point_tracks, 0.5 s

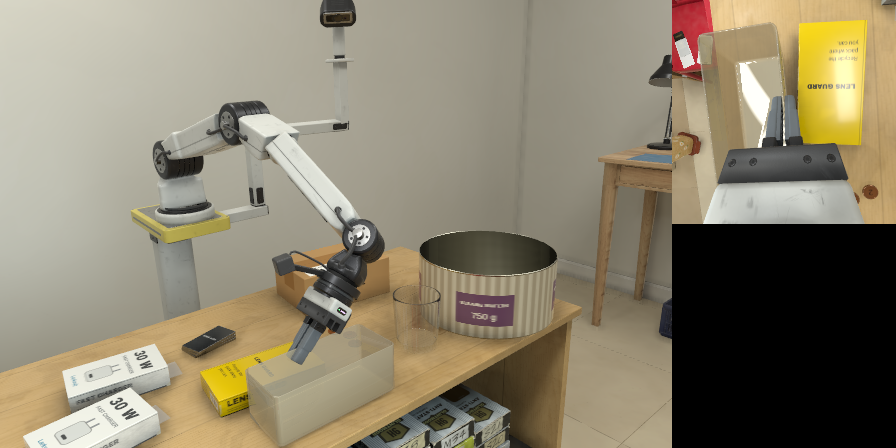R -55 186 750, -51 84 -17, -60 -20 78, 2. Camera 1339, -5 -96 -28
0: (339.4, 280.4, 0.770)
1: (301.1, 355.4, 0.741)
2: (292.7, 349.2, 0.758)

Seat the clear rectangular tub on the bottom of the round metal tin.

0: (341.1, 225.7, 0.762)
1: (306.6, 300.9, 0.727)
2: (297.4, 296.7, 0.742)
